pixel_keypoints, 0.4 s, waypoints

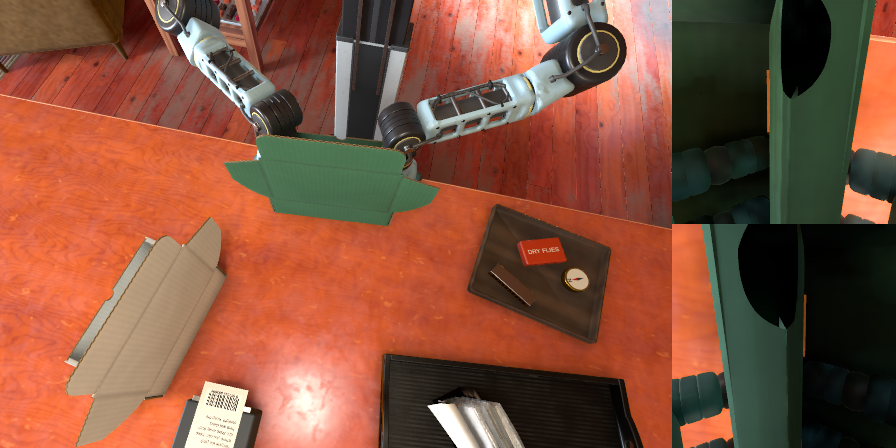R -125 -100 803, -12 38 92, 98 17 5, 4, tips 19 -6 107, 19 14 106, -19 14 106, -19 -6 106. L 123 -69 794, 6 40 91, 99 8 -10, 4, tips 19 8 107, 19 -12 107, -19 -13 107, -19 7 106. Base. Camera 744, 2 -39 -92

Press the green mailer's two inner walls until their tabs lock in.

R442391500441434501448436500t500506495i500492493m500491493r500510493 L558412500557456501550455500t500494495i500511491m500510492r500490492 B554545525
